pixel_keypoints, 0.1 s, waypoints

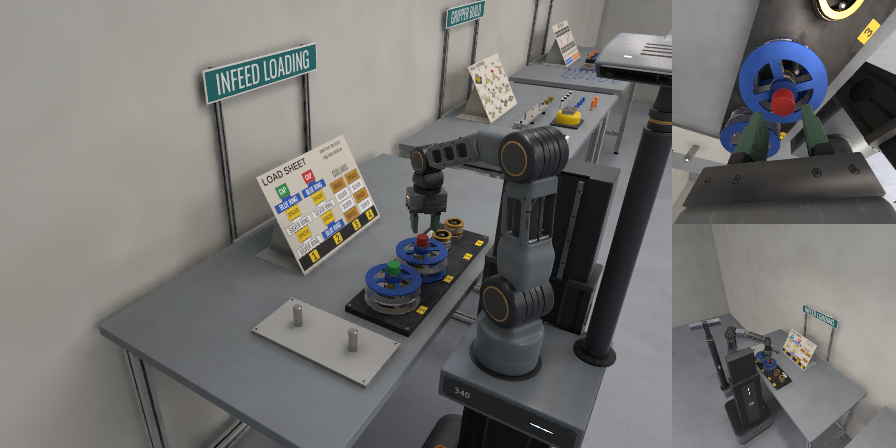R 233 4 1373, 1 88 47, 100 -6 8, 42. Base. Camera 824, -1 -88 -48

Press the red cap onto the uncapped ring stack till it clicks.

R596419469573486470612482472 B500500500
